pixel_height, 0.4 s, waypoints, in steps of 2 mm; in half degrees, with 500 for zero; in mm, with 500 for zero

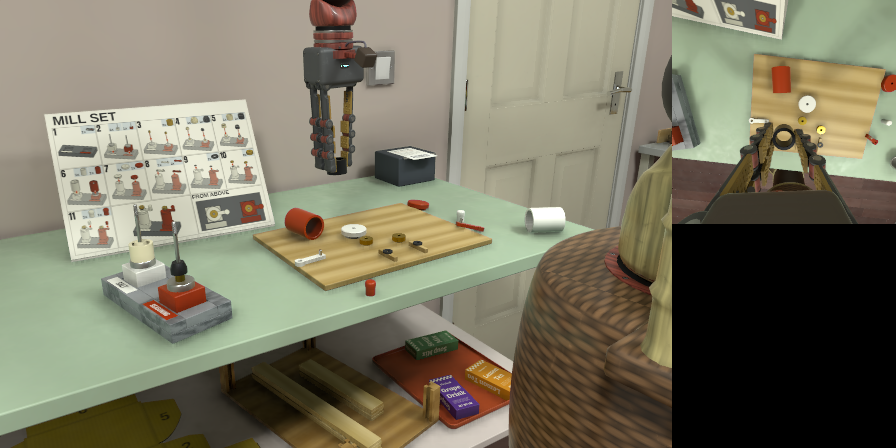R -4 212 951, 0 100 1, 76 -1 65, 33. Camera 1253, -1 33 94, 100 2 0

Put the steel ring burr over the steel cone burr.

R260164528499500501497
